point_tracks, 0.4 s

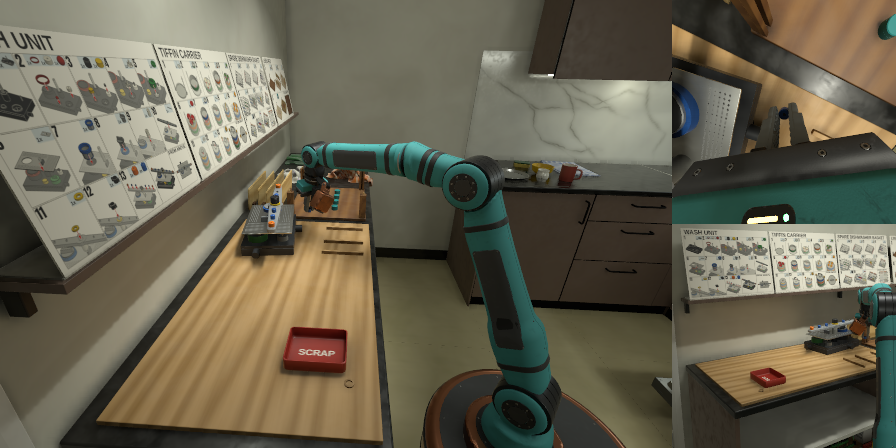R -104 -63 1316, -16 79 59, 82 -22 53, 14. Camera 579, 2 -91 -42
0: (311.8, 179.8, 1.245)
1: (304.2, 207.7, 1.307)
2: (311.9, 205.9, 1.325)

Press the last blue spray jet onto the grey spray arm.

0: (294.9, 160.8, 1.218)
1: (288.8, 190.0, 1.281)
2: (295.1, 188.8, 1.295)
